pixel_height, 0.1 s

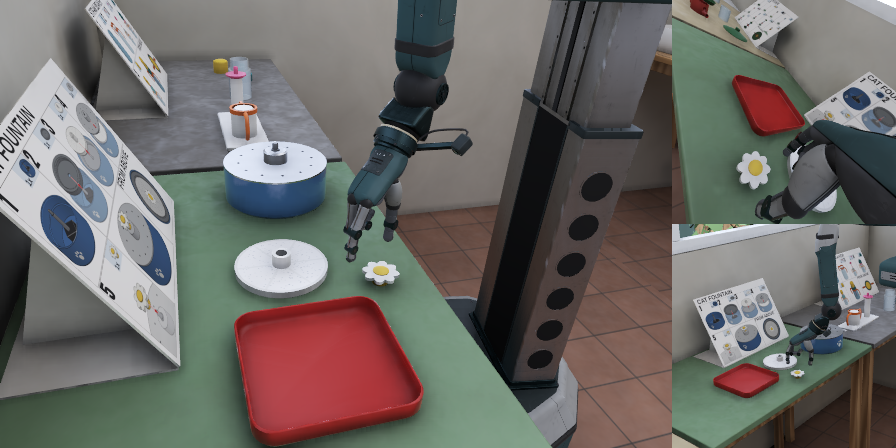R 69 411 652, 2 100 -6, -68 -3 -73, 47, tips 15 5 125, 15 90 126, 6 44 75. Camera 465, 2 50 86, 100 -4 0

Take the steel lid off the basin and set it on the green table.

R363226068492515497490t500506499i500494500m500500499
